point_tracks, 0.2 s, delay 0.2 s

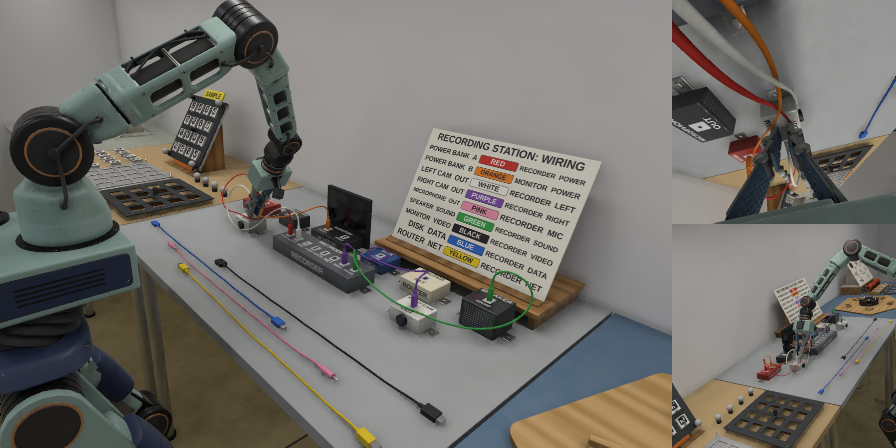R -235 -43 1353, -39 59 70, -76 22 -61, 12. Base. Camera 533, 3 -93 -37
0: (265.0, 180.6, 1.269)
1: (257.6, 206.9, 1.363)
2: (248.0, 209.2, 1.344)
base: (0.000, 0.000, 0.000)

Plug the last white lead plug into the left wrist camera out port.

0: (265.0, 180.3, 1.269)
1: (259.9, 206.2, 1.367)
2: (245.7, 209.5, 1.339)
